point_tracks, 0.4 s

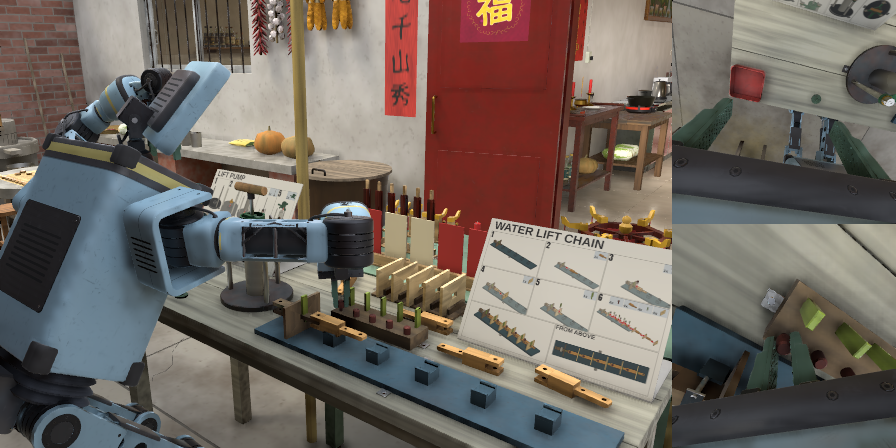R 12 196 1468, 2 96 29, 100 -5 8, 15. L -501 -206 1706, 2 96 29, 76 17 -62, 110. Base. Camera 648, -2 -96 -29
0: (338.9, 256.0, 1.433)
1: (332.9, 301.3, 1.466)
2: (346.8, 300.5, 1.469)
10: (159.6, 111.1, 1.672)
11: (177.1, 154.8, 1.666)
12: (151.3, 150.6, 1.747)
base: (0.000, 0.000, 0.000)

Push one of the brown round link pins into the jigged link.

0: (335.1, 233.0, 1.400)
1: (332.0, 279.6, 1.435)
2: (340.1, 279.5, 1.434)
10: (159.6, 111.0, 1.672)
11: (177.0, 154.8, 1.666)
12: (151.2, 150.5, 1.747)
